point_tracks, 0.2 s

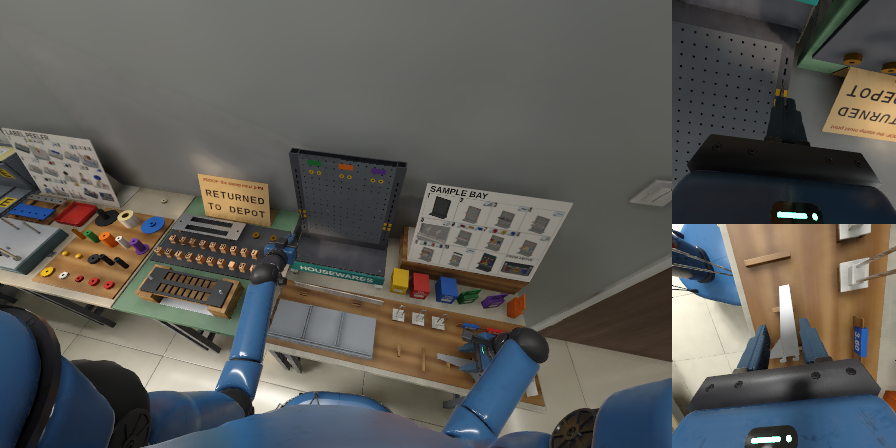R 387 404 770, -26 56 79, 20 -77 61, 43. L -158 51 916, 18 -42 89, -98 -16 13, 2. Base. Camera 925, 0 -62 -78
0: (494.0, 351.4, 0.675)
1: (465.4, 369.8, 0.750)
2: (463.2, 347.1, 0.789)
10: (277.7, 255.4, 0.810)
11: (287.5, 236.9, 0.918)
12: (293.5, 238.0, 0.915)
base: (0.000, 0.000, 0.000)

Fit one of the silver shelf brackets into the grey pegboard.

0: (494.0, 351.5, 0.675)
1: (465.4, 369.9, 0.750)
2: (463.2, 347.1, 0.789)
10: (278.5, 254.0, 0.812)
11: (288.3, 235.7, 0.920)
12: (293.7, 236.6, 0.918)
